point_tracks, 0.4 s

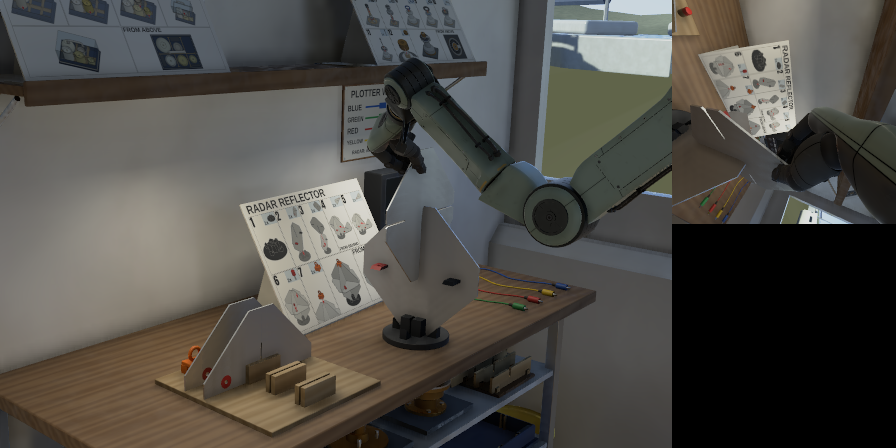R 151 -113 1715, 54 51 66, -75 -5 66, 0, tips 19 40 150, 28 55 145, 6 55 142, -13 45 71. Base. Camera 651, 2 -97 -23
0: (380.4, 130.3, 1.635)
1: (415.4, 165.8, 1.708)
2: (407.2, 165.7, 1.721)
3: (0.019, 0.040, 0.150)
4: (0.028, 0.055, 0.145)
5: (0.006, 0.055, 0.142)
6: (-0.013, 0.045, 0.071)
base: (0.000, 0.000, 0.000)

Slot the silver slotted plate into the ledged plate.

0: (378.8, 161.4, 1.644)
1: (413.9, 194.6, 1.718)
2: (405.7, 194.2, 1.731)
3: (0.021, 0.077, 0.134)
4: (0.026, 0.041, 0.137)
5: (0.007, 0.043, 0.133)
